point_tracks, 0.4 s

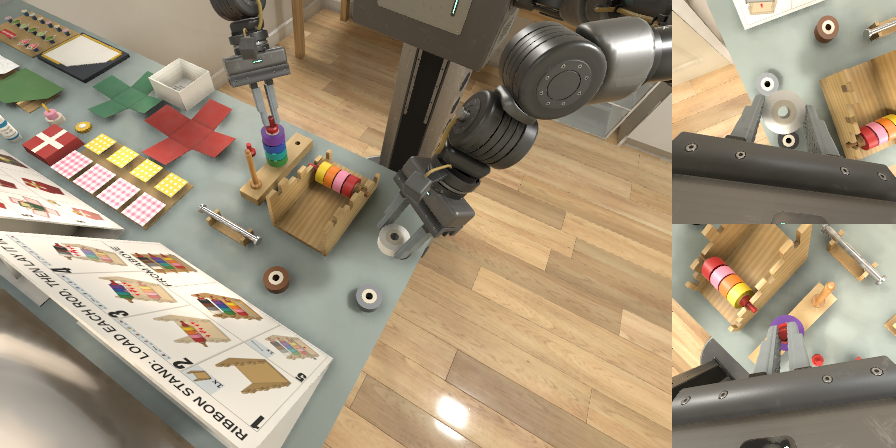R -133 -214 675, 16 83 54, -91 34 -25, 10. L 93 21 529, -44 63 64, -41 -77 48, 47. Camera 1437, 3 -53 -84
0: (251.8, 51.4, 0.611)
1: (276.4, 115.1, 0.679)
2: (262.0, 119.0, 0.671)
10: (442.4, 182.6, 0.452)
11: (383.4, 220.0, 0.545)
12: (404.3, 253.5, 0.513)

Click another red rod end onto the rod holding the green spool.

0: (251.3, 48.4, 0.605)
1: (273.6, 113.6, 0.673)
2: (264.0, 116.1, 0.668)
10: (442.5, 182.2, 0.452)
11: (384.7, 221.6, 0.543)
12: (403.0, 251.0, 0.515)
